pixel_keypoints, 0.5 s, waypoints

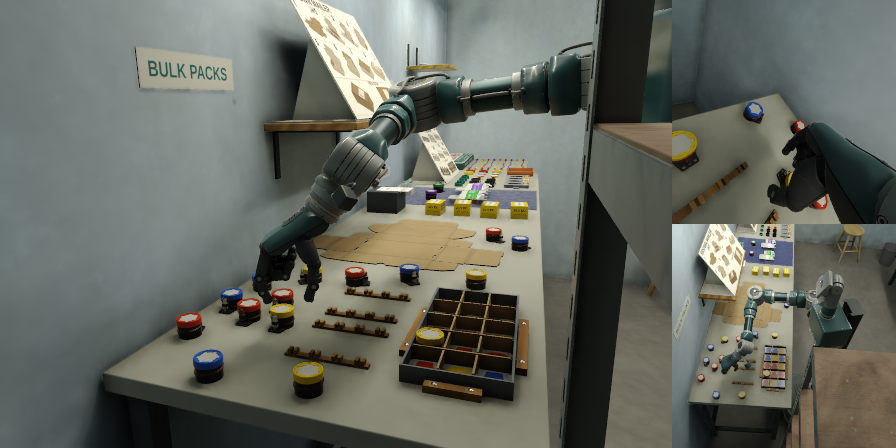R -74 110 770, 2 97 26, -100 3 -4, 30, tips 15 16 124, 15 79 126, 6 43 74, -10 40 66, -21 40 59. Base. Camera 367, -3 -97 -23

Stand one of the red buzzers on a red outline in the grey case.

R345502552369607552335608554t500501500i500499500m500500500r500500500l500500500 B500500500
